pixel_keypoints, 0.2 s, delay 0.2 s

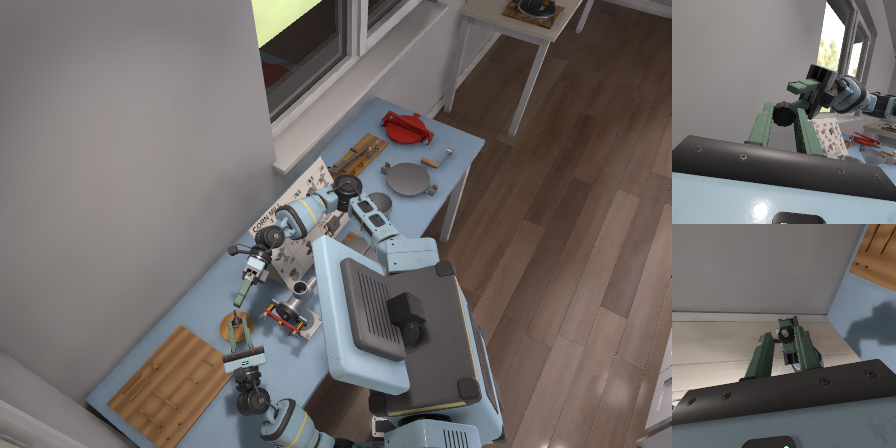R -274 218 1340, -37 85 -37, -21 32 93, 28. L -272 277 1320, -26 -93 26, 95 -19 24, 28. Base. Camera 1561, -1 -60 -80

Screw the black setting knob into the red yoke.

R428521500413577507412580507 L412716505411649507404650513
